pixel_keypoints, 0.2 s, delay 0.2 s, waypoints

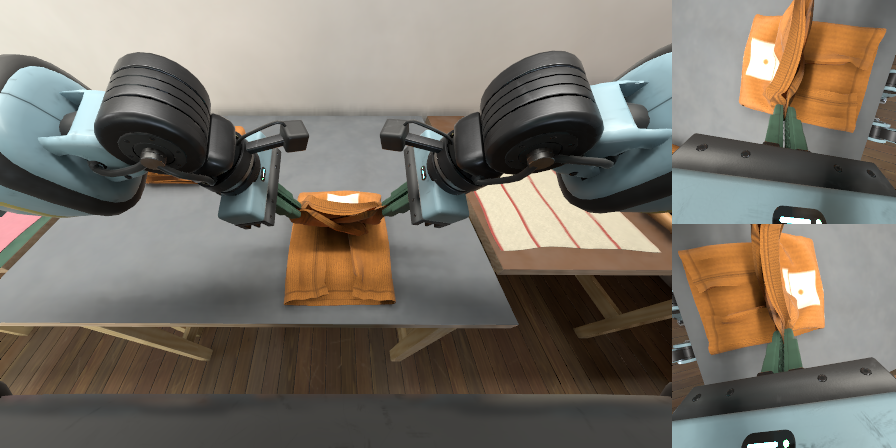R 91 -28 373, -35 29 89, 0 -95 31, 3. L -72 -25 373, 36 30 88, 0 95 -32, 5. Base. Head 0 52. Camera 393, 0 -61 -79

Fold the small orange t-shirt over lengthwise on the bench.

R612443469555499480554484476 L399444470453506477454481482 B501500500 E500499
